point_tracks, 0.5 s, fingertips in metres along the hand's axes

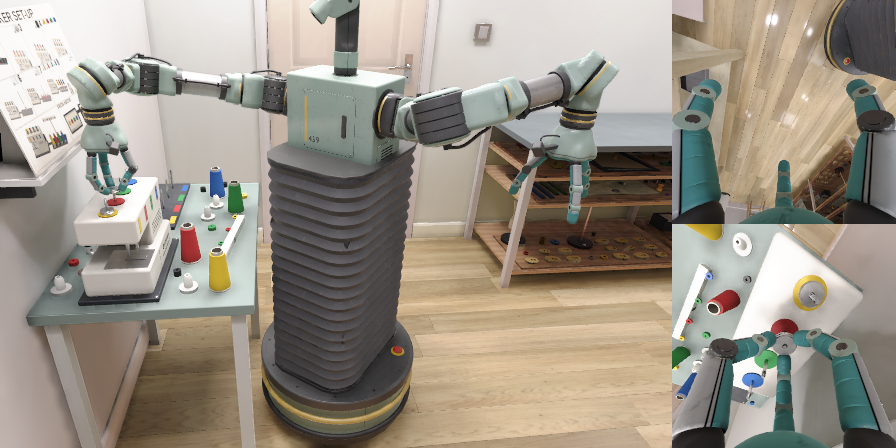R -516 -88 1101, -3 89 46, -99 3 -13, 24, tips 0 -19 146, 18 10 146, -18 10 146. L 444 -52 960, -3 89 46, -85 -27 46, 142, tips 0 82 147, 71 -41 147, -71 -41 147. Base. Camera 698, 3 -89 -46
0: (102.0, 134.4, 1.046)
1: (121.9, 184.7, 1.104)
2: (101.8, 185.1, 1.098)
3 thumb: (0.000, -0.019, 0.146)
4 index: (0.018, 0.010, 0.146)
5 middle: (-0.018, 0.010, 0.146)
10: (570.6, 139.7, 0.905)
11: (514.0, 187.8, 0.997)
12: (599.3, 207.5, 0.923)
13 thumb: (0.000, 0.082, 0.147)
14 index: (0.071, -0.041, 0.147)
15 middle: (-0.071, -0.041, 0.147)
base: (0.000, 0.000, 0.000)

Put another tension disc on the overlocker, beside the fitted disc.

0: (103.1, 139.9, 1.052)
1: (119.5, 189.8, 1.108)
2: (106.3, 190.1, 1.105)
3 thumb: (0.000, -0.014, 0.144)
4 index: (0.011, 0.006, 0.143)
5 middle: (-0.011, 0.006, 0.143)
10: (570.5, 139.7, 0.905)
11: (514.0, 187.8, 0.997)
12: (599.3, 207.5, 0.923)
